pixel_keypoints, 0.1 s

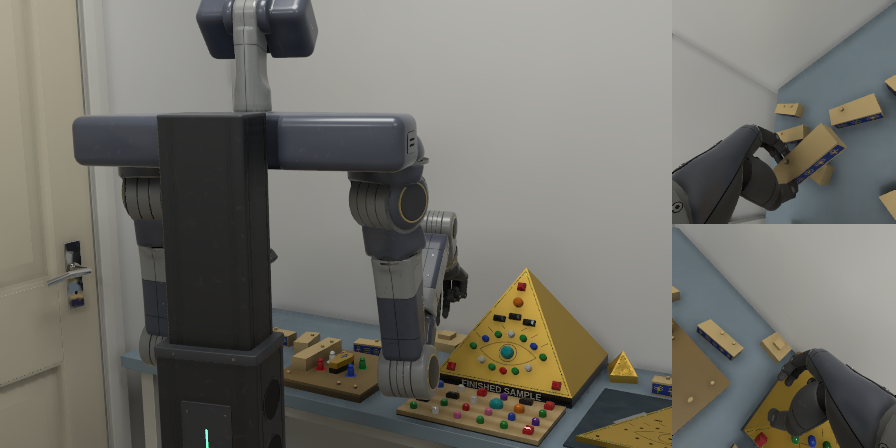R 215 189 1680, 1 98 18, 30 -18 94, 40, tips 15 19 125, 23 74 125, 7 74 125, -10 40 66, -21 39 60. L -266 194 1870, -25 95 19, -2 18 -98, 30, tips 15 -25 124, 24 -69 126, 7 -69 125, -10 -41 56, -22 -42 51. Base. Camera 1423, -2 -98 -18

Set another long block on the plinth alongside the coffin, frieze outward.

R602550500599639502604629499t500500500i500500500m500500500l499500499 L414554487399629498407623489t503478494i498512497m499511497r500498499l500500500
